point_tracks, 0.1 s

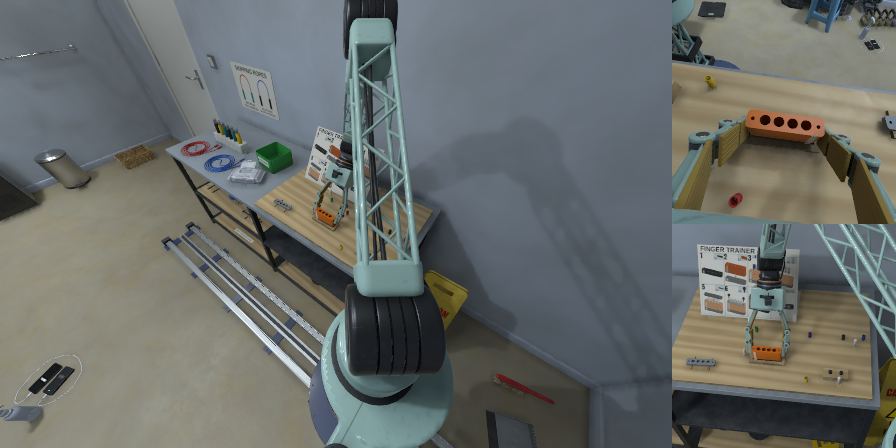R -44 -49 1098, -34 88 33, -79 -46 40, 113. Base. Camera 860, 0 -66 -75
0: (334.4, 190.3, 1.059)
1: (336.9, 219.1, 1.072)
2: (315.8, 207.2, 1.125)
base: (0.000, 0.000, 0.000)

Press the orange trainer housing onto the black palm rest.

0: (334.4, 190.4, 1.058)
1: (338.1, 219.9, 1.069)
2: (314.6, 206.6, 1.128)
